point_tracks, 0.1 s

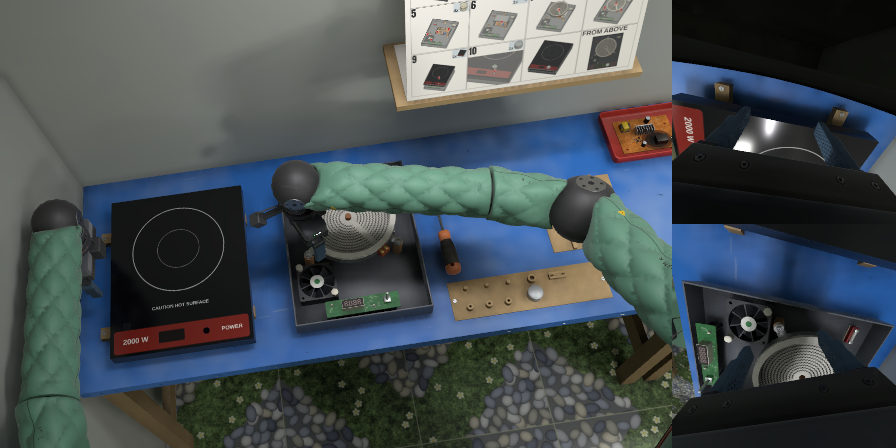R -59 26 1459, 5 46 89, -54 -73 41, 90. L -490 96 1474, 4 46 89, -14 -88 46, 90. Base. Camera 1415, -5 -46 -89
0: (299.9, 207.6, 1.353)
1: (320.1, 256.3, 1.437)
2: (291.6, 216.2, 1.482)
10: (74.2, 244.0, 1.368)
11: (96.0, 245.8, 1.500)
12: (95.0, 294.4, 1.449)
base: (0.000, 0.000, 0.000)

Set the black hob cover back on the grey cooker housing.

0: (277.6, 210.7, 1.352)
1: (294.7, 261.2, 1.435)
2: (274.8, 216.9, 1.483)
10: (74.2, 244.0, 1.368)
11: (96.0, 245.7, 1.500)
12: (95.0, 294.4, 1.449)
